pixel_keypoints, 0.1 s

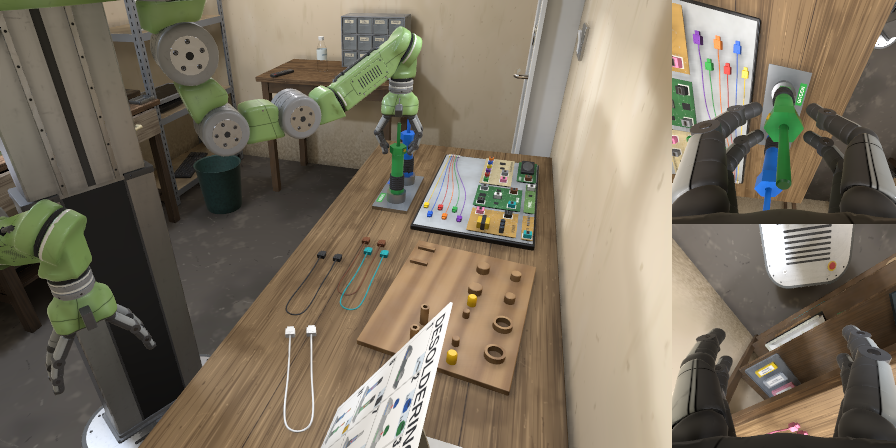R -398 227 783, 3 86 51, 78 -34 53, 126, tips 18 -74 147, 18 74 147, -18 74 147, -18 -74 147. L 166 -205 1225, 3 86 51, -98 -7 17, 48, tips 19 32 147, 18 -32 146, -18 -32 147, -18 32 146. Base. Camera 1427, -3 -86 -51

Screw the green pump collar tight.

R246616500 L563318500550383499573385500t500497500i500503500m500503500r500498500 B500500500
